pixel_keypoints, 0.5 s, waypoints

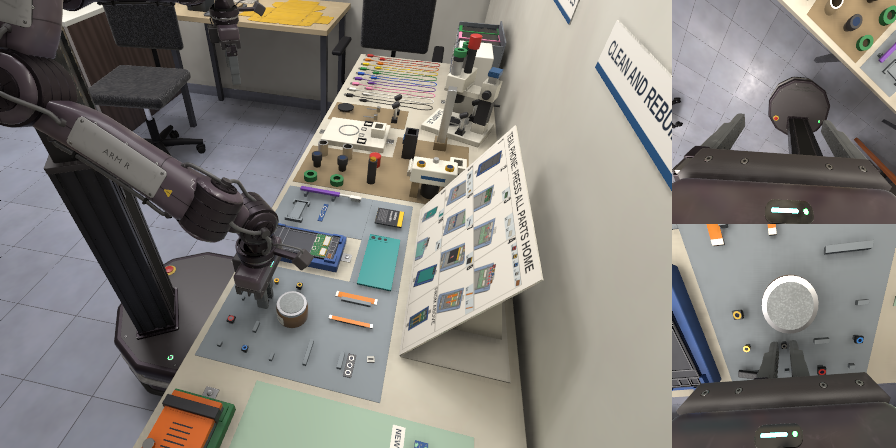R -138 144 771, -2 73 68, -25 65 -71, 15. L -273 -408 1050, -2 74 68, 31 65 -70, 110. Base. Camera 652, 2 -74 -68

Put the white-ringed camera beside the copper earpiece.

R422546499431601495426616503 L390198500400285500394257500 B500499500
